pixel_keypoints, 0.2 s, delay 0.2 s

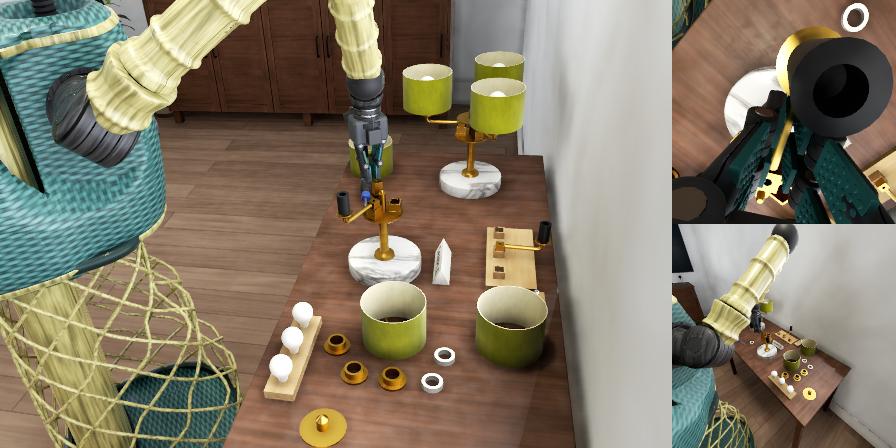R 83 -124 1511, 8 84 53, 95 -22 21, 9. Base. Camera 937, -7 -84 -53

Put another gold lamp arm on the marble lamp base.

R531357502529427503538425502 B500500500
